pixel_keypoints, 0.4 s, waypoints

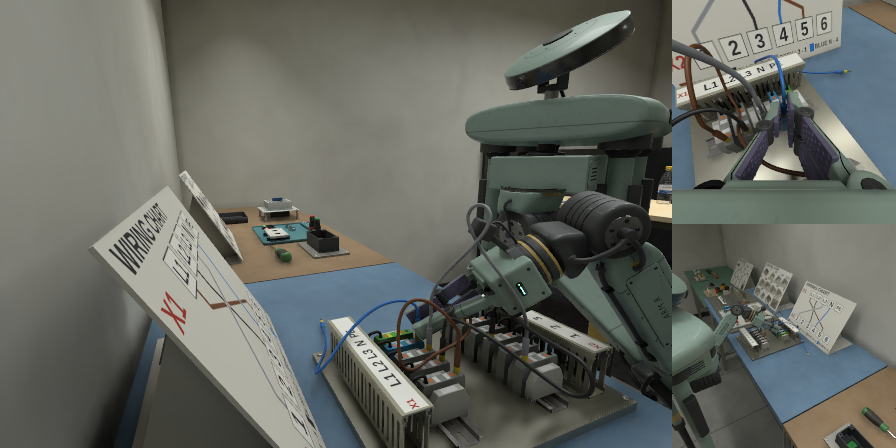R 120 133 458, -82 54 18, 8 -19 98, 7. Base. Camera 307, -2 -98 -19

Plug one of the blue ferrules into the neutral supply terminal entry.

R665585503588662512585651498 B500500500
